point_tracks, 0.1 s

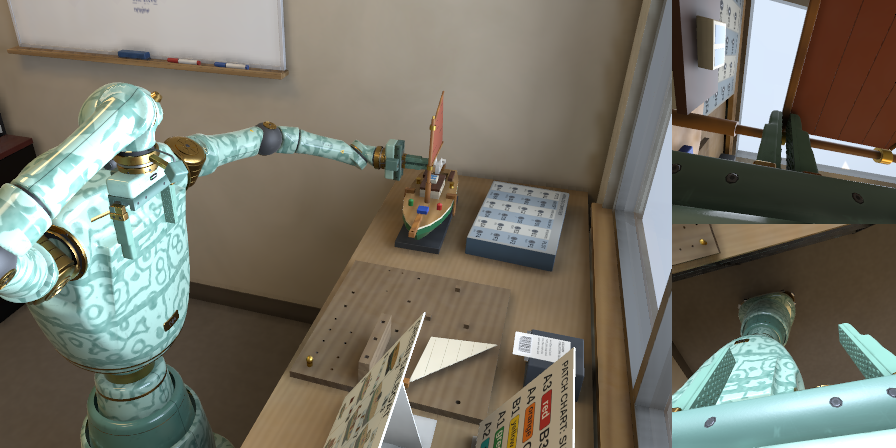R -307 14 1021, 1 87 50, -33 48 -82, 110. L 264 -174 1787, 95 16 -28, -1 -86 -51, 7. Base. Camera 1800, -1 -87 -50
0: (137.8, 165.7, 0.961)
1: (171.4, 213.5, 1.075)
2: (126.4, 251.8, 0.968)
10: (385.8, 157.7, 1.821)
11: (426.2, 158.8, 1.780)
12: (425.6, 167.2, 1.794)
base: (0.000, 0.000, 0.000)

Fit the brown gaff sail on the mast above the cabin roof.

0: (139.3, 165.6, 0.962)
1: (172.6, 213.5, 1.075)
2: (127.7, 251.6, 0.969)
10: (386.3, 166.4, 1.835)
11: (426.3, 169.3, 1.797)
12: (425.7, 175.4, 1.808)
